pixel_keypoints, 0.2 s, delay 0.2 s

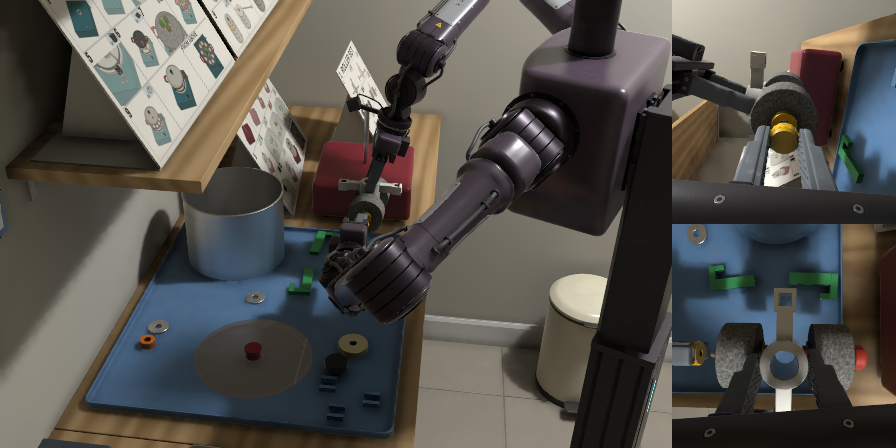R 73 -89 1692, -31 83 46, 8 -46 89, 41. L 50 5 1622, 18 -45 87, -2 89 46, 24. Base. Camera 1008, 1 -85 -52

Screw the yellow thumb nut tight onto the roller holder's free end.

R554356499533440502534424497 L516544504525512503525487505 B500500500
